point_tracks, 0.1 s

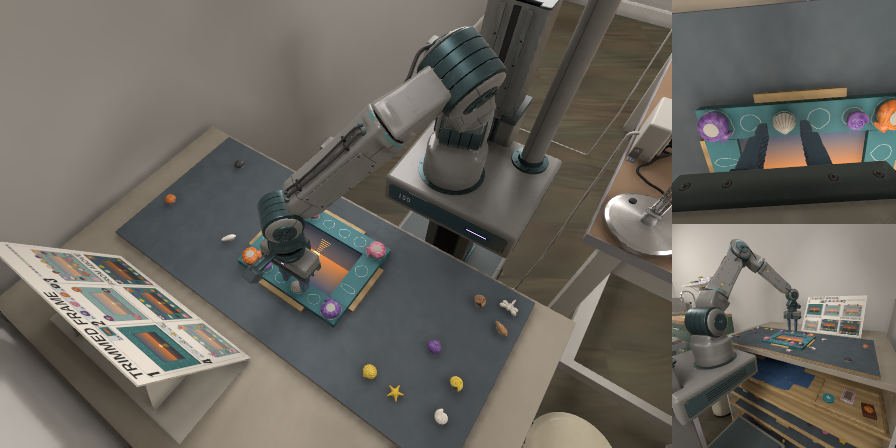R -84 118 904, 4 58 81, -81 -45 36, 36. Base. Camera 864, -4 -58 -82
0: (287.6, 248.5, 0.807)
1: (305.5, 286.1, 0.894)
2: (284.5, 272.6, 0.914)
base: (0.000, 0.000, 0.000)

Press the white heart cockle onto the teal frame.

0: (287.5, 248.3, 0.806)
1: (298.6, 281.6, 0.899)
2: (291.1, 276.7, 0.907)
